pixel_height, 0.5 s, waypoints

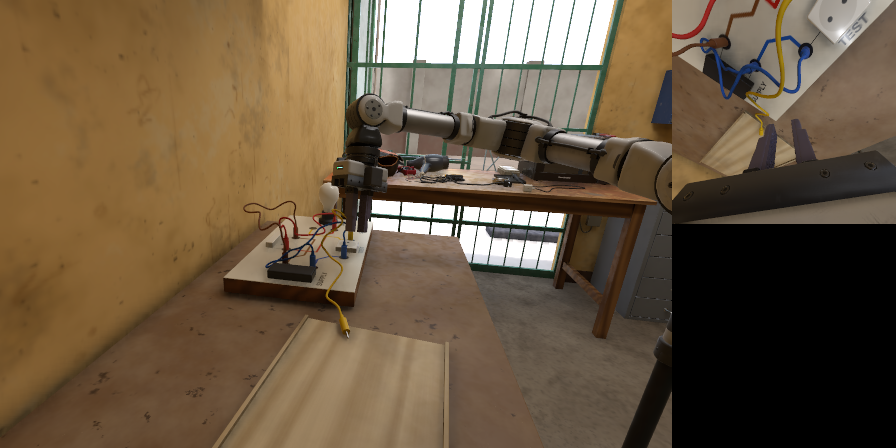R 47 223 675, -5 95 -32, 76 25 60, 22. Base. Camera 360, 1 31 95, 100 -3 0

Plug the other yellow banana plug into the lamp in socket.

R344265093459533457500 B500500500
